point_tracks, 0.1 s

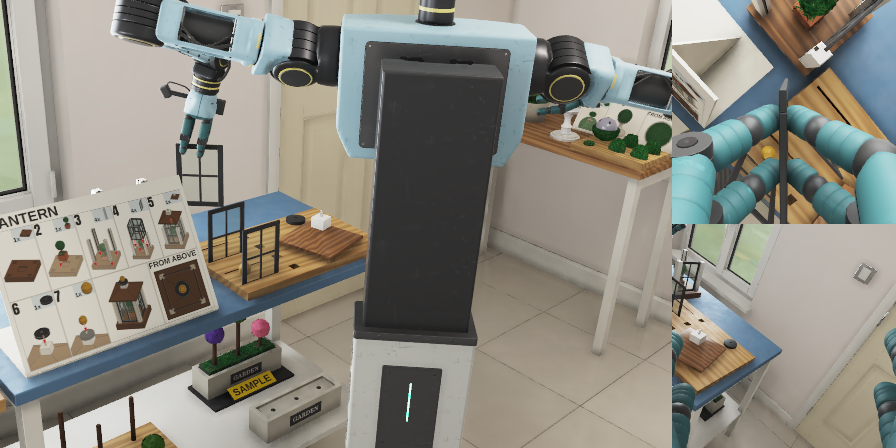R 486 -317 1845, -94 -7 33, 27 -73 63, 112, tips 19 -66 131, 19 66 131, -19 66 131, -19 -66 131. L -314 -165 1741, -26 88 39, -2 -41 91, 0, tips 19 7 131, 19 -8 132, -19 -7 131, -19 7 131. Base. Camera 879, 5 -91 -41
0: (598.7, 86.9, 1.806)
1: (541.3, 104.5, 1.804)
2: (547.3, 69.1, 1.886)
3: (0.019, -0.066, 0.131)
4: (0.019, 0.066, 0.131)
5: (-0.019, 0.066, 0.131)
6: (-0.019, -0.066, 0.131)
10: (202.2, 95.7, 1.694)
11: (192.3, 146.1, 1.750)
12: (190.9, 149.0, 1.732)
13: (0.019, 0.007, 0.131)
14: (0.019, -0.008, 0.132)
15: (-0.019, -0.007, 0.131)
16: (-0.019, 0.007, 0.131)
base: (0.000, 0.000, 0.000)

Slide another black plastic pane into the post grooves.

0: (598.6, 86.9, 1.806)
1: (541.3, 104.5, 1.804)
2: (547.3, 69.2, 1.887)
10: (171.5, 81.6, 1.681)
11: (164.2, 132.0, 1.742)
12: (160.1, 134.5, 1.724)
13: (0.019, -0.010, 0.122)
14: (0.019, 0.018, 0.117)
15: (-0.019, 0.017, 0.117)
16: (-0.019, -0.014, 0.118)
